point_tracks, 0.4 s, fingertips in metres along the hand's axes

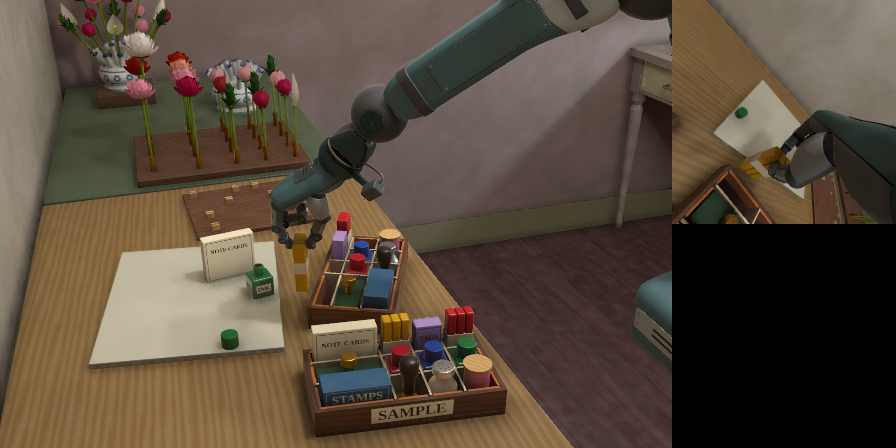R -52 25 1089, 2 78 63, -100 -1 5, 6, tips 15 33 124, 15 63 125, 6 45 62. Base. Camera 637, -2 -90 -44
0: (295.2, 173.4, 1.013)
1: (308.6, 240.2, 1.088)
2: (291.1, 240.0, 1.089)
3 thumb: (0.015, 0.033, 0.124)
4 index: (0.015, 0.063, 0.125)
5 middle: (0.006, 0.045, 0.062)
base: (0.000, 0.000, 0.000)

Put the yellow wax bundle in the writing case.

0: (323.5, 149.2, 1.081)
1: (334.8, 213.1, 1.156)
2: (322.3, 212.5, 1.159)
3 thumb: (0.016, 0.042, 0.121)
4 index: (0.017, 0.054, 0.123)
